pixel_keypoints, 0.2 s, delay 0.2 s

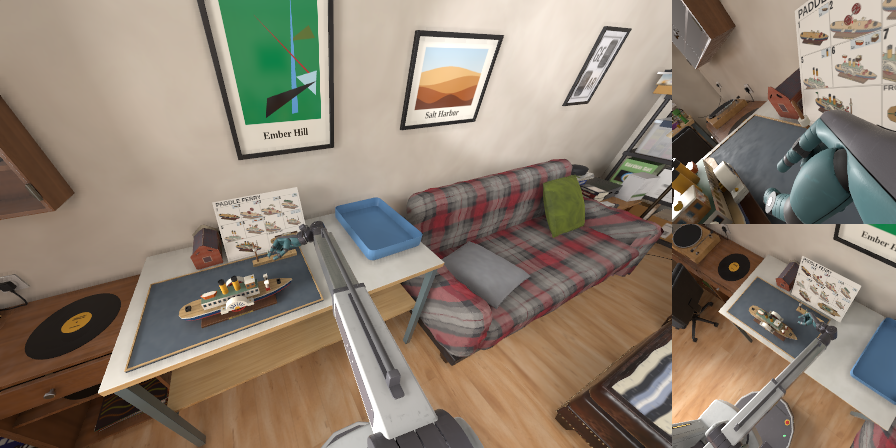R -277 139 982, -52 75 -41, -81 -29 50, 6, tips 15 30 122, 15 66 123, 6 36 87, -8 32 78, -18 32 71. Base. Camera 812, 0 -81 -58

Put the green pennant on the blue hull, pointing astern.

R456507506440540529436534540t500499500i500501500m500500500r500500499l501500500 B500500500
